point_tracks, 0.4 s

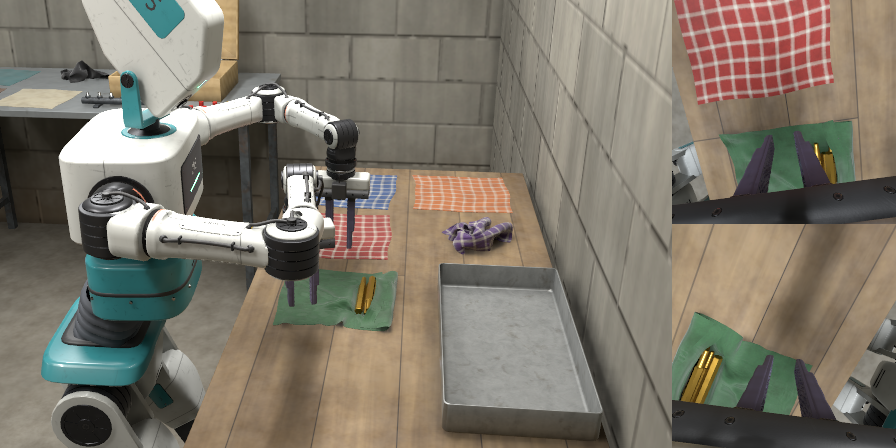R -69 151 1639, 0 91 41, -98 8 -18, 34. L 9 41 1853, -1 91 41, 99 5 -9, 32. Base. Camera 876, 0 -91 -41
0: (300.2, 243.9, 1.589)
1: (314.2, 295.6, 1.643)
2: (288.1, 298.2, 1.634)
10: (339.6, 192.4, 1.805)
11: (350.2, 241.2, 1.851)
12: (327.8, 240.0, 1.856)
base: (0.000, 0.000, 0.000)

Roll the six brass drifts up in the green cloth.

0: (329.6, 241.1, 1.589)
1: (342.9, 294.7, 1.636)
2: (316.5, 293.7, 1.640)
10: (355.7, 195.4, 1.795)
11: (366.3, 244.3, 1.841)
12: (343.7, 243.2, 1.846)
